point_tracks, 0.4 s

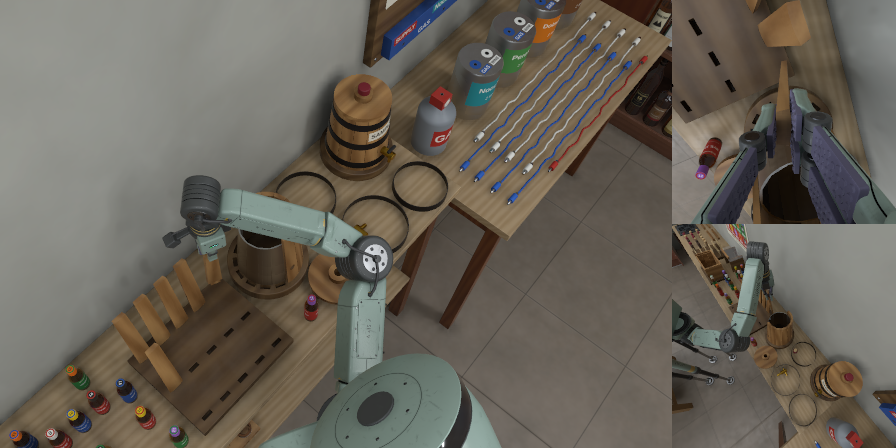R -270 58 1430, -10 42 90, -44 -83 34, 10. Base. Camera 1496, 6 -50 -86
0: (205.0, 227.0, 1.322)
1: (211.8, 255.8, 1.426)
2: (206.7, 244.1, 1.435)
base: (0.000, 0.000, 0.000)

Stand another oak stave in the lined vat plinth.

0: (217.9, 189.0, 1.370)
1: (222.8, 218.5, 1.475)
2: (214.4, 215.2, 1.475)
